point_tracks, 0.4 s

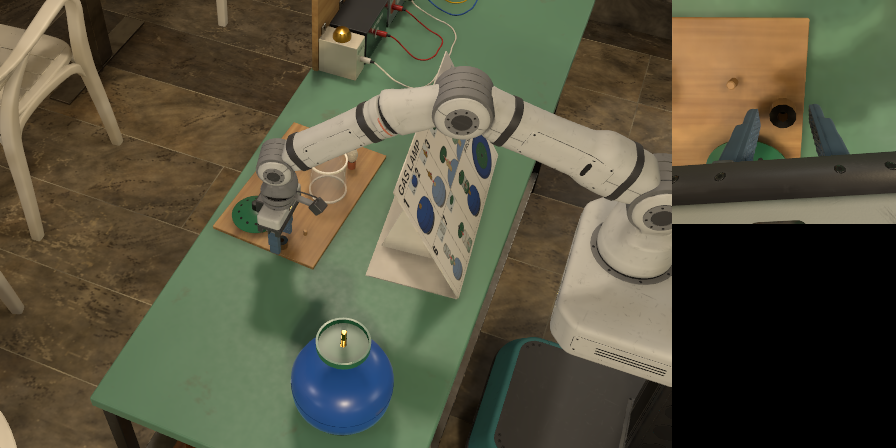R -113 28 1779, -2 64 77, -36 71 -60, 48. Base. Camera 1414, 1 -64 -76
0: (278.2, 198.1, 1.687)
1: (286.7, 225.1, 1.799)
2: (273.4, 248.9, 1.759)
base: (0.000, 0.000, 0.000)

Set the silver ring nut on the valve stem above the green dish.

0: (278.4, 200.4, 1.692)
1: (283.9, 232.6, 1.795)
2: (276.7, 245.4, 1.773)
